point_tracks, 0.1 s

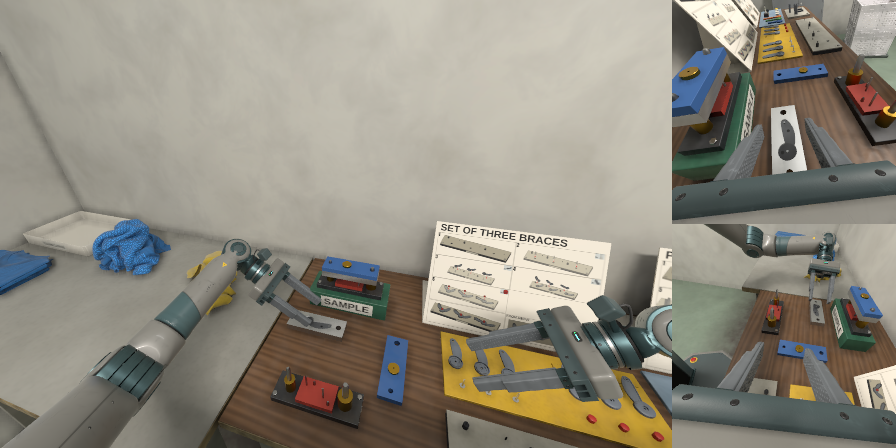R 256 249 473, -78 40 48, 27 -47 84, 67. L -69 241 739, 79 61 8, -28 47 -83, 69. Base. Camera 639, 0 -87 -49
0: (556.6, 350.0, 0.416)
1: (482.4, 385.4, 0.437)
2: (473.5, 341.2, 0.510)
10: (275.6, 283.9, 0.730)
11: (304.1, 321.7, 0.702)
12: (315.6, 297.9, 0.776)
base: (0.000, 0.000, 0.000)

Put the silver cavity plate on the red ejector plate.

0: (574.4, 348.6, 0.413)
1: (498.2, 383.6, 0.434)
2: (487.1, 339.2, 0.506)
10: (275.6, 284.0, 0.730)
11: (304.2, 321.7, 0.702)
12: (315.6, 297.9, 0.777)
